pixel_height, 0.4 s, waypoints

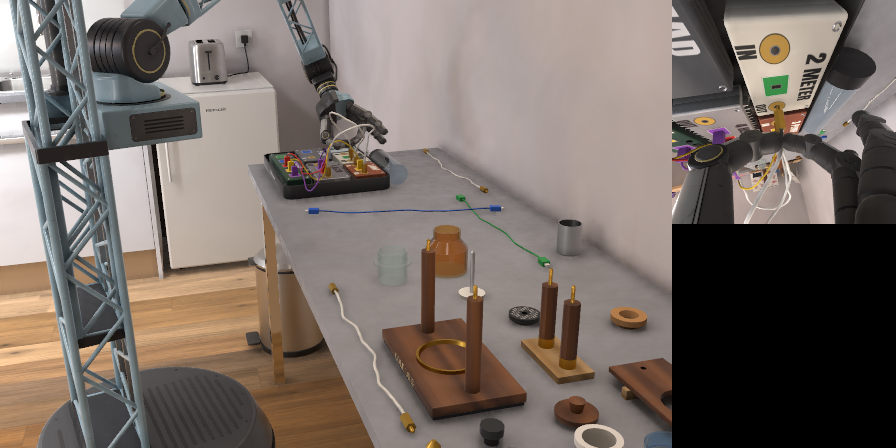R 27 505 2107, 33 74 -59, 94 -24 23, 0, tips 0 -14 158, 30 97 175, 0 7 161, -30 97 175. Base. Camera 599, -1 33 94, 100 3 0

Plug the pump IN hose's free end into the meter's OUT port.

R350144093501500500501t500509495i500498501m500486492r500498501 B500500500
